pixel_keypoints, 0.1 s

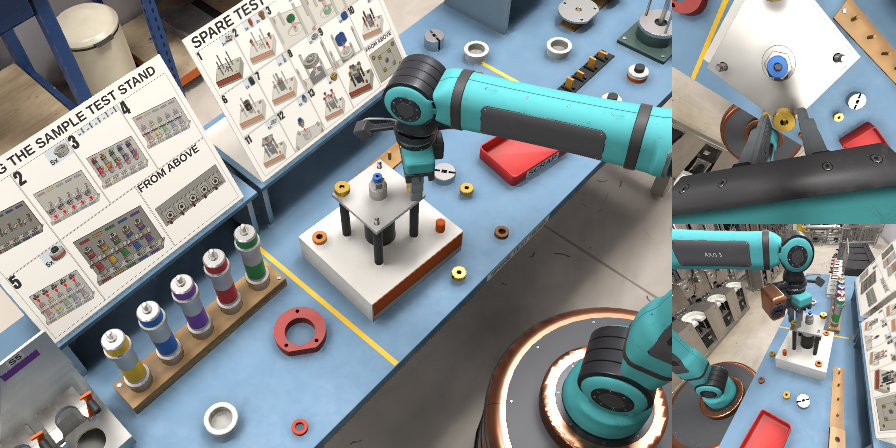R 136 -68 1292, 7 59 80, -9 -80 60, 33. Camera 1216, -7 -59 -80

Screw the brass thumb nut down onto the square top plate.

R578370500585456501569425499
